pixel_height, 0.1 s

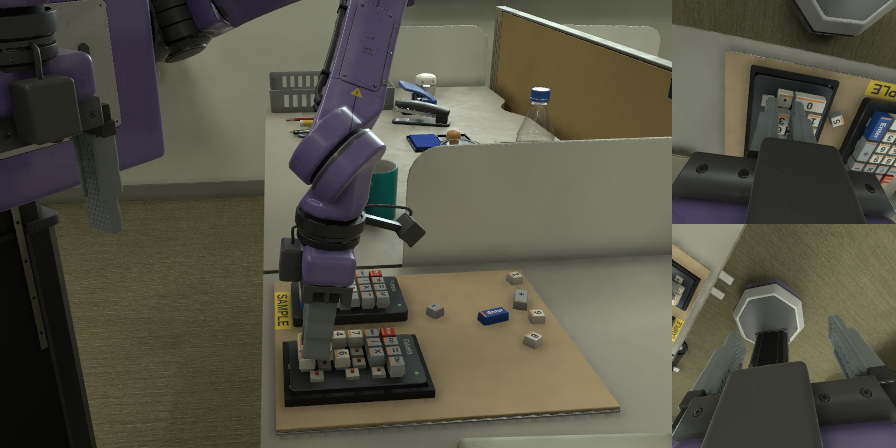R -205 196 420, 0 100 0, -57 0 -82, 94. L -24 408 611, -12 99 -1, -9 0 100, 16. Base. Camera 466, 0 40 91, 100 1 0

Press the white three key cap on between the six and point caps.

R040238270 L314343054500500500498 B500500500
